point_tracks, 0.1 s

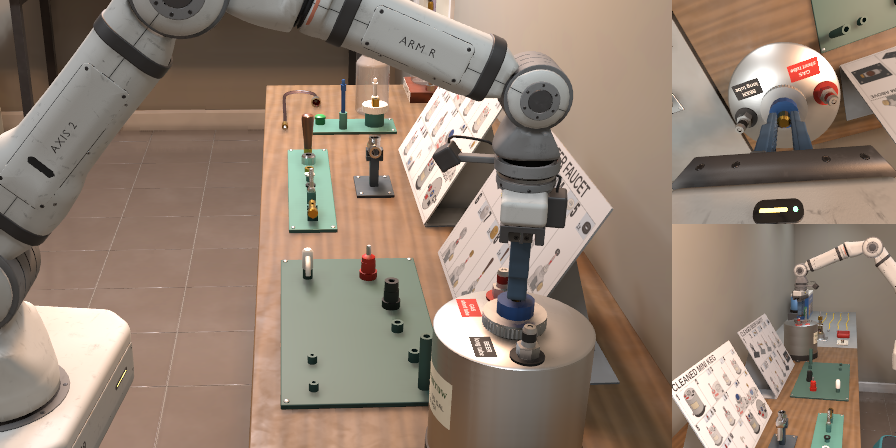R 204 67 1117, 0 92 40, 19 -39 90, 17. Camera 1556, 1 -91 -40
0: (524.5, 182.9, 1.069)
1: (516.1, 289.9, 1.101)
2: (516.8, 275.2, 1.134)

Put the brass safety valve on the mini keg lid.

0: (524.8, 184.7, 1.070)
1: (509.4, 289.3, 1.106)
2: (523.4, 279.1, 1.130)
